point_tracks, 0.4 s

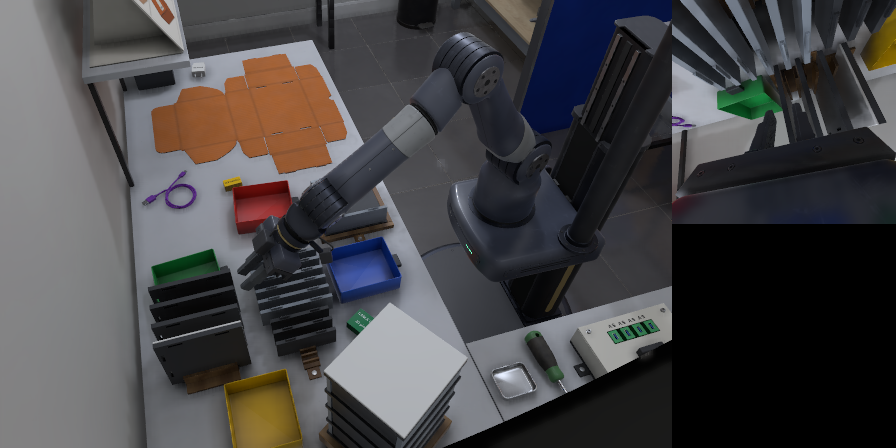R -172 102 1047, -67 61 41, 28 73 -63, 26. Base. Camera 969, -1 -66 -76
0: (285.4, 238.3, 0.998)
1: (243.4, 266.7, 1.061)
2: (247.7, 285.7, 1.032)
base: (0.000, 0.000, 0.000)

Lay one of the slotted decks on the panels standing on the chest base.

0: (280.0, 242.8, 1.003)
1: (238.6, 270.8, 1.067)
2: (242.7, 289.7, 1.038)
